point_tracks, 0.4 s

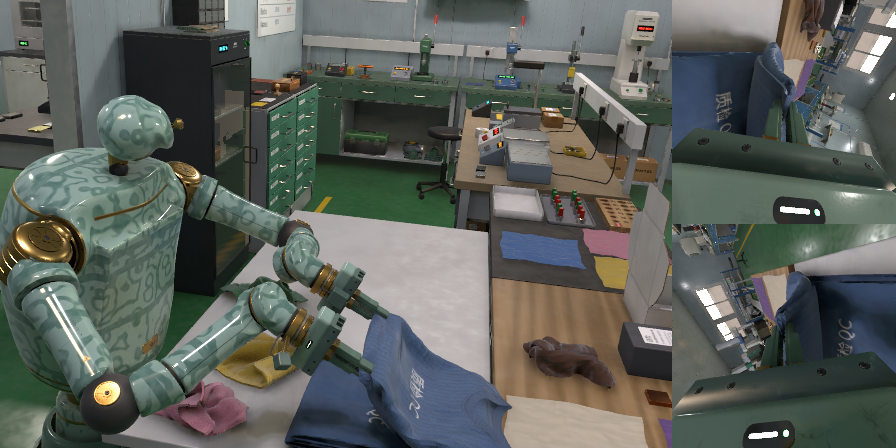R 50 255 1152, 85 52 -1, -48 79 39, 6. L 92 189 1350, 85 53 -1, 49 -79 -37, 7. Base. Camera 1599, 5 -94 -34
0: (305.0, 332.6, 1.153)
1: (367.1, 363.5, 1.147)
2: (359.8, 373.8, 1.157)
10: (330.2, 284.0, 1.351)
11: (383.3, 310.3, 1.345)
12: (376.5, 320.0, 1.355)
base: (0.000, 0.000, 0.000)

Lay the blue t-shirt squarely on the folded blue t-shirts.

0: (292.1, 340.8, 1.163)
1: (350.7, 376.0, 1.161)
2: (343.1, 384.9, 1.171)
10: (318.6, 290.9, 1.362)
11: (368.6, 321.3, 1.360)
12: (361.5, 329.6, 1.369)
